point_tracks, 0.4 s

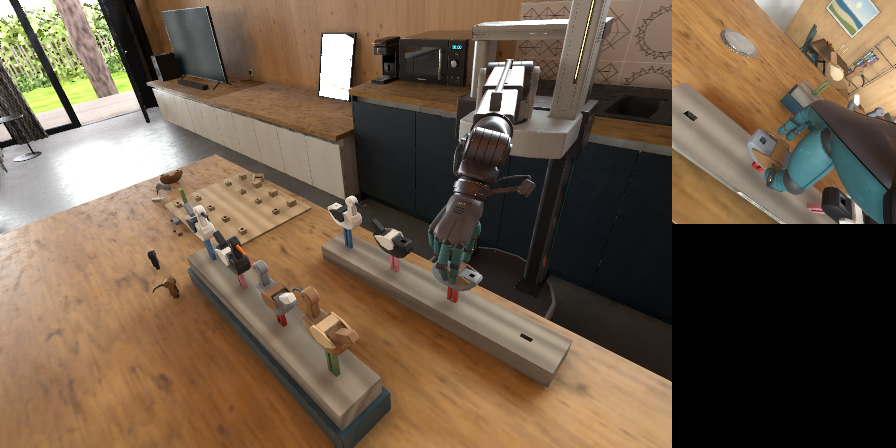R 238 83 716, 10 84 54, -66 46 -59, 53, tips 15 14 122, 24 81 123, 7 81 123, -9 31 77, -18 31 68. Base. Camera 1541, -11 -83 -54
0: (462.0, 213.2, 0.652)
1: (465.2, 256.1, 0.738)
2: (447.8, 275.8, 0.695)
3: (0.015, 0.014, 0.122)
4: (0.024, 0.081, 0.123)
5: (0.007, 0.081, 0.123)
6: (-0.009, 0.031, 0.077)
7: (-0.018, 0.031, 0.068)
base: (0.000, 0.000, 0.000)

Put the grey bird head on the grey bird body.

0: (462.9, 203.4, 0.641)
1: (466.0, 248.1, 0.727)
2: (448.5, 267.6, 0.684)
4: (0.024, 0.082, 0.123)
6: (-0.009, 0.032, 0.078)
7: (-0.018, 0.032, 0.071)
